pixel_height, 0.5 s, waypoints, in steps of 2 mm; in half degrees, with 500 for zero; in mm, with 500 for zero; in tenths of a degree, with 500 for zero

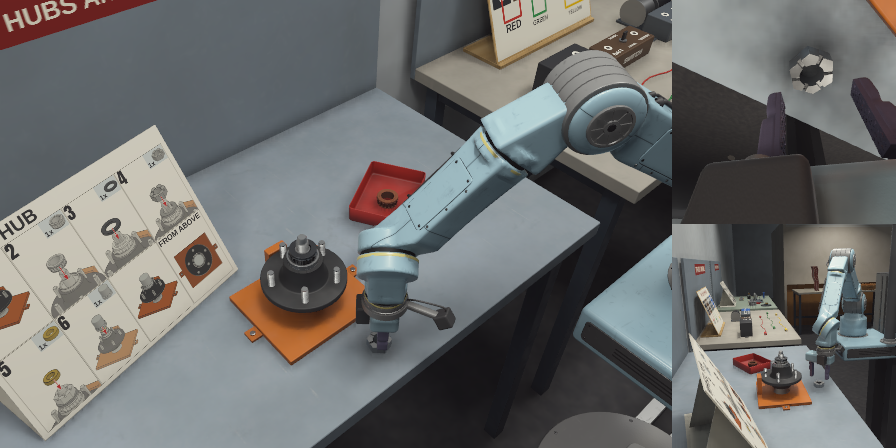R 74 849 623, 1 100 0, 4 0 100, 53. Base. Camera 1755, 0 69 72, 100 0 0

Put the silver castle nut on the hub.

R378350439500500500500 B500500500
